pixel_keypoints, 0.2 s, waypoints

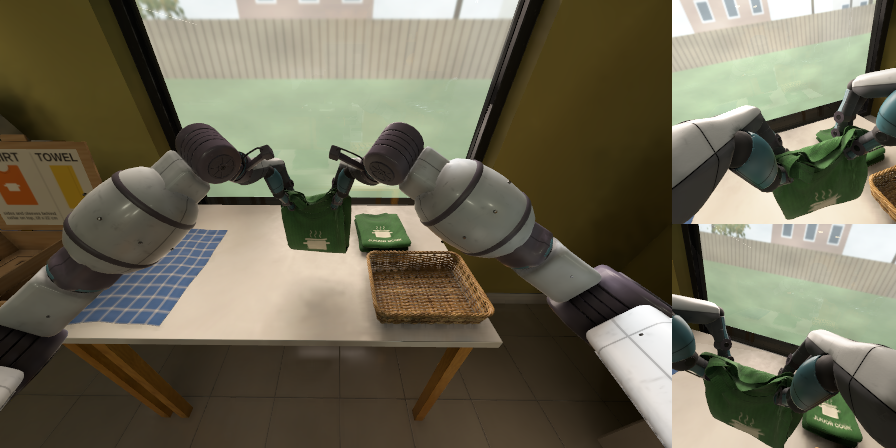R -1 -68 622, -38 65 66, 1 -71 70, 1, tips 22 43 155, 32 65 155, 6 63 156. L -124 -67 627, 38 66 65, 0 70 -71, 0, tips 20 -41 154, 31 -59 154, 5 -63 154. Base. Head 0 35. Camera 582, 0 -82 -57

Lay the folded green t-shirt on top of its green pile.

R517409499499464504499460495t503533488i498482492m501489494 L430410499454464504455460494t505468489i497515493m501507496 B523466499
